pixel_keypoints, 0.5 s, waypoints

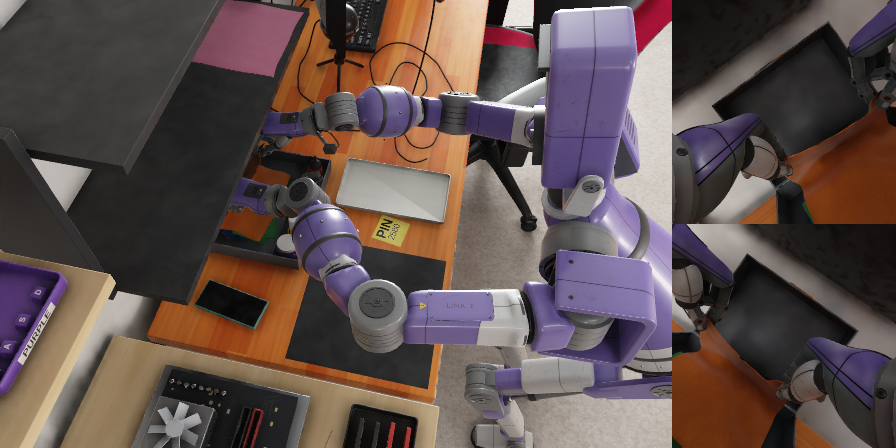R -171 -168 1371, -46 49 74, -88 -32 -34, 0, tips 15 46 124, 16 60 125, 6 45 63, -10 43 56. L -220 -37 1277, -43 38 82, 83 51 21, 0, tips 15 -44 125, 16 -60 126, 6 -45 63, -10 -43 56. Base. Camera 1128, -1 -57 -82

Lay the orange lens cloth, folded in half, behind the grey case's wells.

R451356510440407511432403513t501508497i501492498m500500500r500500500 L421446513413490513402481514t501491496i501510497m500500500r500500500 B500500500
